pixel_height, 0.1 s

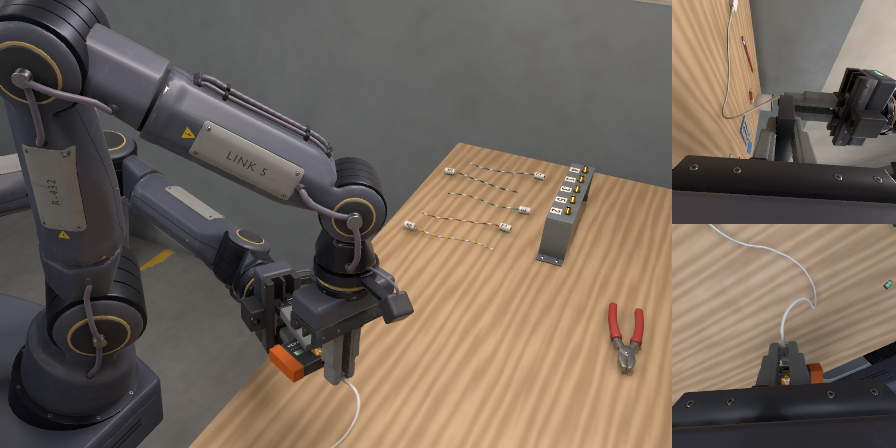R 32 553 639, 0 100 1, -77 1 -63, 10. L -4 562 682, 47 0 -88, -1 -100 -1, 17. Camera 689, 3 49 87, 100 -5 0

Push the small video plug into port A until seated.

R337366136500500500490 L308348127500500500484
